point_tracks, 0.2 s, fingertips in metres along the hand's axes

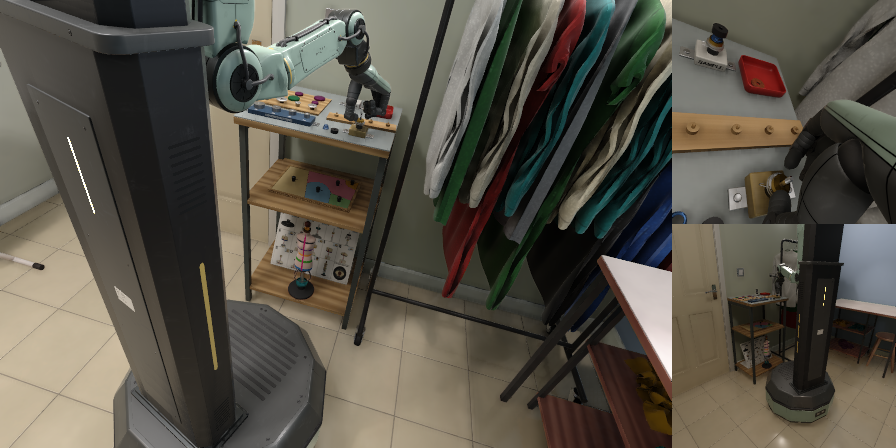R 71 -287 978, -14 80 59, 77 -28 57, 16, tips 23 32 129, 23 81 131, 8 52 89, -13 49 80. Base. Camera 1209, 13 -79 -60
0: (369.1, 75.1, 0.907)
1: (355.8, 120.8, 0.968)
2: (365.2, 119.3, 0.988)
3 thumb: (0.023, 0.032, 0.129)
4 index: (0.023, 0.081, 0.131)
5 middle: (0.008, 0.052, 0.089)
6 ring: (-0.013, 0.049, 0.080)
base: (0.000, 0.000, 0.000)

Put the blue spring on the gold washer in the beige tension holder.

0: (369.3, 71.0, 0.901)
1: (356.1, 117.3, 0.962)
2: (365.2, 115.8, 0.982)
3 thumb: (0.023, 0.033, 0.129)
4 index: (0.023, 0.080, 0.130)
5 middle: (0.008, 0.053, 0.089)
